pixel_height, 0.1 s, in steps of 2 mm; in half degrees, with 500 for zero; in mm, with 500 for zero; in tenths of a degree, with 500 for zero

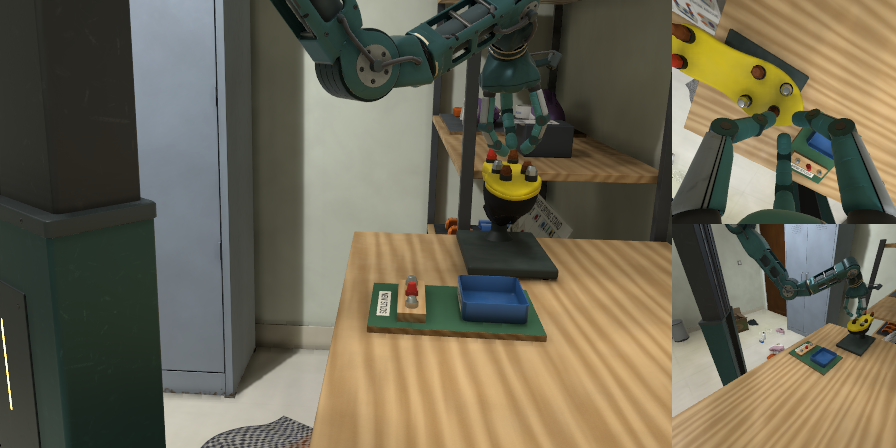R 292 162 1152, 16 98 11, -7 12 -99, 23, tips 0 -20 152, 17 10 152, -17 10 153. Base. Camera 1207, 0 25 97, 100 -1 0

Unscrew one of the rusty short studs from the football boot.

R508149517496498507501t500500500i500500500m499500500
